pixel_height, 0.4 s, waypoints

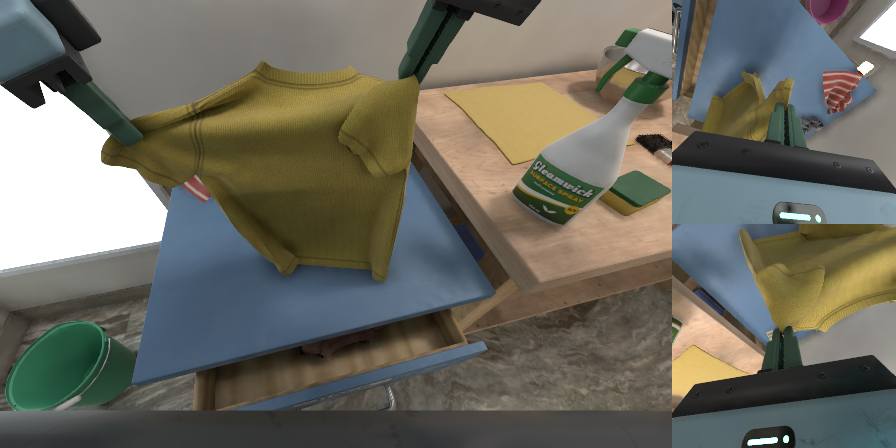R 83 118 305, -22 93 31, -97 -23 -2, 3. L -231 161 257, 11 97 20, -61 -10 79, 3. Base. Head 0 52. Camera 568, 0 79 62, 100 0 0

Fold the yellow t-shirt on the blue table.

R454050478485502502502 L116118435495503496497 B500500500
